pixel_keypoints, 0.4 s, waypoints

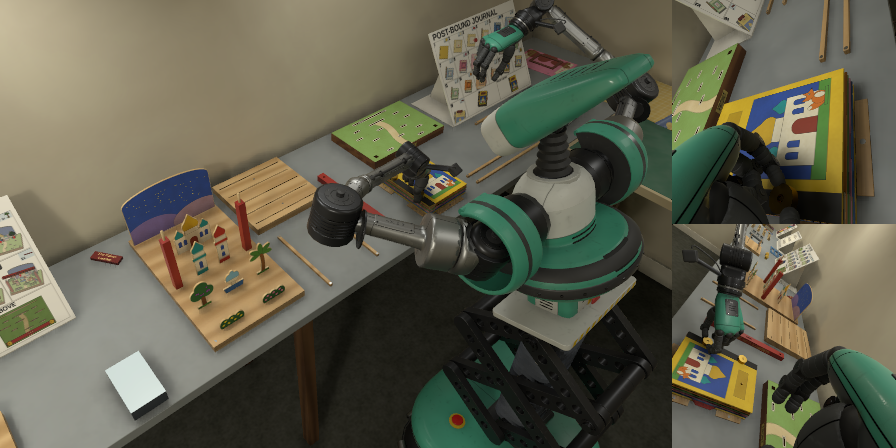R 416 -403 1498, -22 79 57, -86 12 -49, 36, tips 15 22 125, 23 73 125, 6 72 125, -10 40 66, -21 39 59. L 225 -76 1484, 0 73 68, -31 65 -70, 10, tips 18 -28 107, 18 -63 108, 7 -44 69, -10 -40 61, -21 -40 55. Base. Camera 992, 0 -73 -68

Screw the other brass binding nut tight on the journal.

R668214500659279502642279499t500500500i500500500m500500500r500500500l500500500 L587403501579458506585453497t499493496i501509496m500500497r500499496l500500497 B500500500
